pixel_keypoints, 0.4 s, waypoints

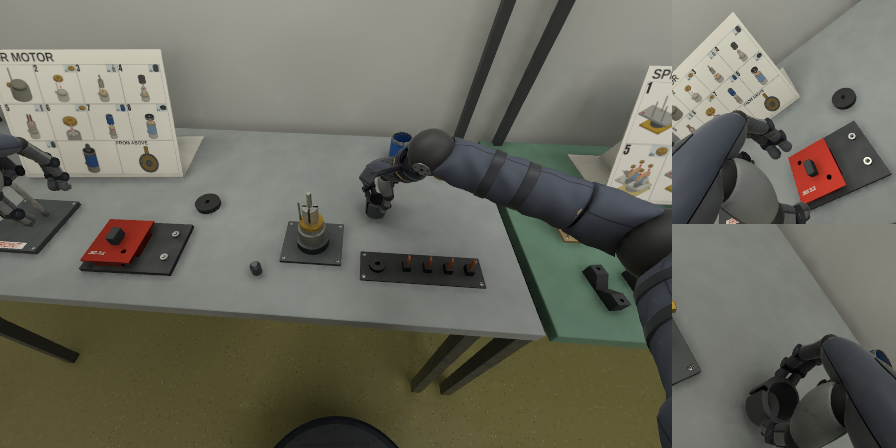R 94 -55 672, 0 65 76, -42 -69 59, 42, tips 15 18 124, 23 76 125, 6 75 125, -9 40 60, -21 39 55. L -432 -36 432, 1 64 76, 1 76 -64, 56, tips 15 -11 124, 24 -82 126, 7 -82 125, -10 -41 66, -21 -39 59. Base. Head 0 50. Camera 528, 0 -64 -77

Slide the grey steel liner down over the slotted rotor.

R546337360544429384533409377t501516497i499491499m500492498r500501497l500501497 L135352499t500500500i500500500m500500500r500500500l500500500 B500500500
